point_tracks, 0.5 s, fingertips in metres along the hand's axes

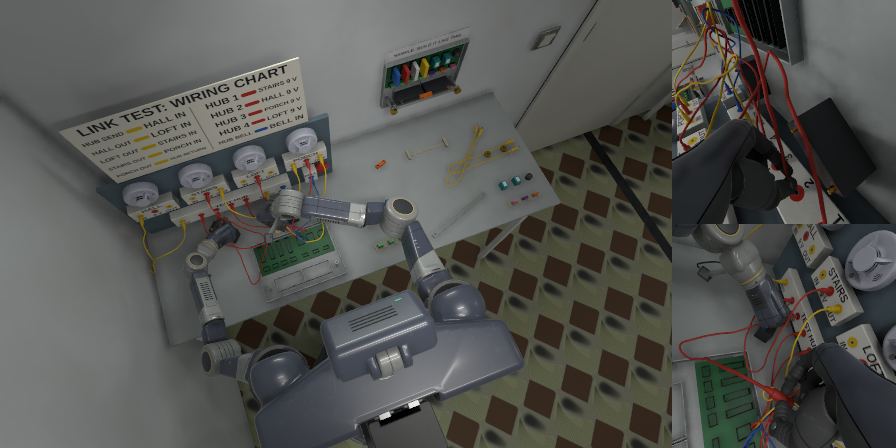R -192 10 1347, 18 42 89, -89 -32 33, 0, tips 18 35 106, 19 55 108, 6 45 63, -10 43 56, -22 42 51. L -412 -5 1498, -37 -61 70, -93 19 -32, 0, tips 15 -39 125, 16 -55 126, 7 -45 64, -10 -42 57, -22 -41 52. Base. Camera 1474, -3 -36 -93
0: (262.5, 209.5, 1.240)
1: (277.8, 227.2, 1.344)
2: (272.4, 225.2, 1.351)
3 thumb: (0.018, 0.035, 0.106)
4 index: (0.019, 0.055, 0.108)
5 middle: (0.006, 0.045, 0.063)
6 ring: (-0.010, 0.043, 0.056)
7 little: (-0.022, 0.042, 0.051)
10: (225.8, 243.3, 1.414)
11: (216.6, 222.0, 1.495)
12: (222.3, 221.0, 1.501)
13 thumb: (0.015, -0.039, 0.125)
14 index: (0.016, -0.055, 0.126)
15 middle: (0.007, -0.045, 0.064)
16 ring: (-0.010, -0.042, 0.057)
17 little: (-0.022, -0.041, 0.052)
base: (0.000, 0.000, 0.000)

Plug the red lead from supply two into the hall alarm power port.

0: (262.5, 209.5, 1.240)
1: (277.8, 227.2, 1.343)
2: (272.5, 225.3, 1.350)
3 thumb: (0.018, 0.046, 0.102)
4 index: (0.022, 0.041, 0.097)
6 ring: (-0.010, 0.043, 0.055)
10: (225.3, 241.4, 1.416)
11: (216.1, 220.3, 1.497)
12: (221.9, 219.2, 1.503)
13 thumb: (0.016, -0.049, 0.121)
14 index: (0.018, -0.046, 0.122)
16 ring: (-0.011, -0.042, 0.056)
17 little: (-0.021, -0.041, 0.052)
